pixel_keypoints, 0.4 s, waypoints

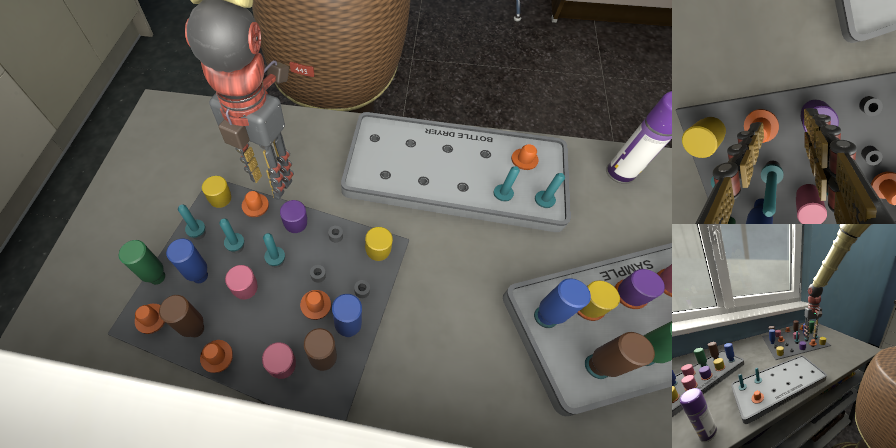R -118 -81 750, 5 51 86, 88 39 -28, 43. Base. Camera 711, -4 -51 -86

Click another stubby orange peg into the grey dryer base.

R394372526396430522426451523 B500500500
